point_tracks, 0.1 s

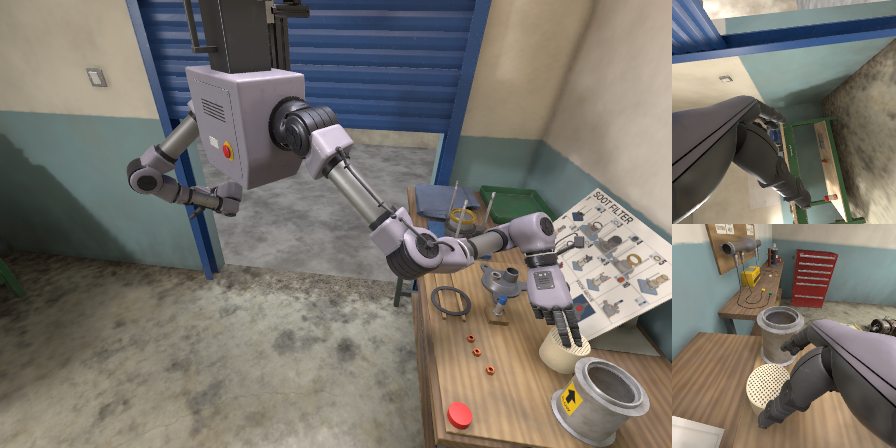R 525 225 699, 46 84 30, -39 50 -78, 93, tips 15 -8 124, 25 98 127, 5 102 125, -11 40 66, -27 38 59. L -611 -65 1286, -80 60 -4, 49 61 -63, 96, tips 15 12 123, 26 -105 124, 5 -106 125, -16 -106 122, -40 -102 103. Base. Camera 1543, 1 -84 -54
0: (553.5, 281.0, 0.662)
1: (561.9, 304.6, 0.743)
2: (571.5, 342.0, 0.655)
3: (0.015, -0.008, 0.124)
4: (0.025, 0.098, 0.127)
5: (0.005, 0.102, 0.125)
6: (-0.011, 0.040, 0.066)
7: (-0.027, 0.038, 0.059)
10: (212.2, 190.5, 1.291)
11: (191.3, 215.7, 1.250)
12: (186.2, 199.8, 1.323)
13: (0.015, 0.012, 0.123)
14: (0.026, -0.105, 0.124)
15: (0.005, -0.106, 0.125)
16: (-0.016, -0.106, 0.122)
17: (-0.040, -0.102, 0.103)
base: (0.000, 0.000, 0.000)

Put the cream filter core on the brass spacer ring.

0: (553.9, 285.5, 0.666)
1: (562.7, 308.5, 0.746)
2: (572.4, 346.3, 0.657)
4: (0.025, 0.102, 0.125)
